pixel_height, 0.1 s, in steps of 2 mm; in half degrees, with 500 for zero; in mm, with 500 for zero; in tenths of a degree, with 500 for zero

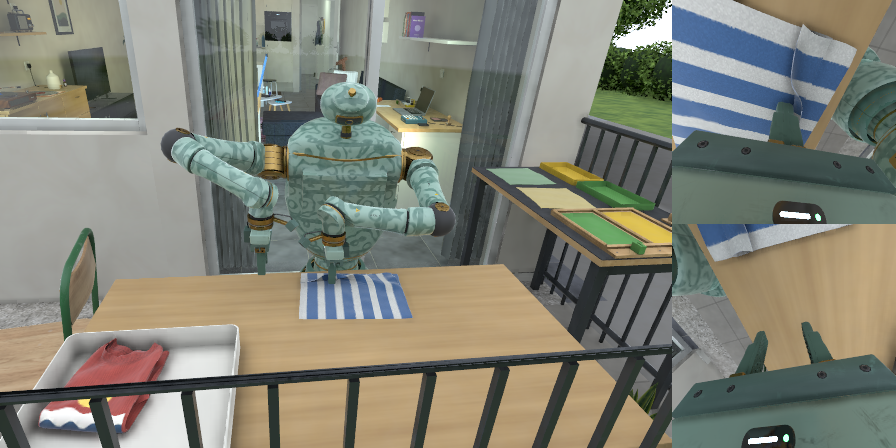R -178 598 974, -1 100 1, 7 1 -100, 49. L 14 664 1017, 1 100 -2, -12 3 99, 0. Base. Camera 1461, 2 43 90, 100 -4 0

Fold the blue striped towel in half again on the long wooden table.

R265268431502516501500 L331278398 B500500500
